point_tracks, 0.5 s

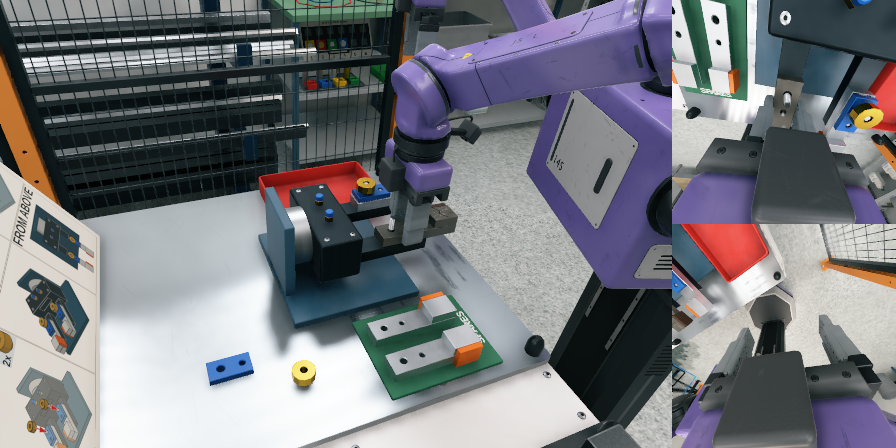R 141 -293 833, -5 79 61, -4 -61 79, 94. L 100 5 678, -4 79 61, -37 -58 73, 30. Base. Camera 502, 5 -79 -61
0: (426.2, -18.2, 0.760)
1: (421.0, 68.2, 0.788)
2: (409.7, 46.7, 0.878)
10: (417.6, 152.7, 0.605)
11: (397.0, 216.6, 0.696)
12: (413.4, 236.9, 0.659)
base: (0.000, 0.000, 0.000)

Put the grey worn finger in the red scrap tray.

0: (426.2, -18.2, 0.760)
1: (420.9, 68.1, 0.788)
2: (409.6, 46.7, 0.878)
10: (418.0, 110.3, 0.571)
11: (397.9, 185.2, 0.658)
12: (411.3, 200.4, 0.630)
